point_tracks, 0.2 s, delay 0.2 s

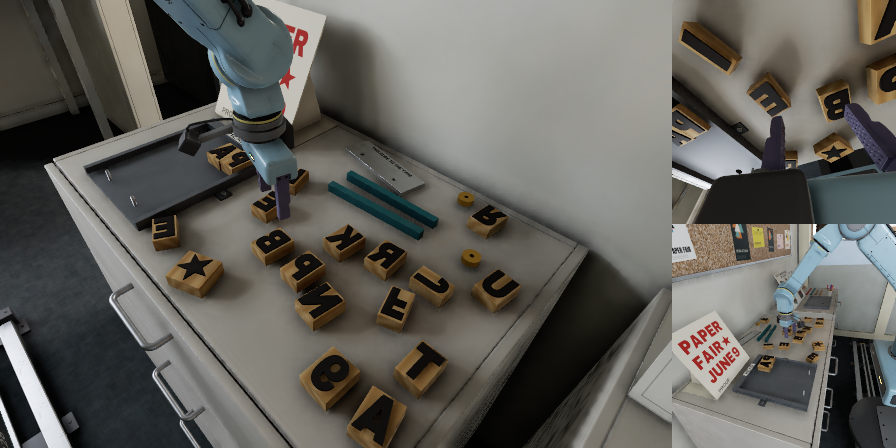R -103 -58 605, -2 74 67, 47 60 -65, 61. Base. Camera 434, 2 -74 -67
0: (256.3, 108.6, 0.524)
1: (255.9, 169.8, 0.631)
2: (275.4, 199.0, 0.579)
base: (0.000, 0.000, 0.000)

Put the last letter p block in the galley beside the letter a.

0: (290.7, 136.1, 0.489)
1: (305.8, 195.3, 0.598)
2: (283.7, 230.7, 0.541)
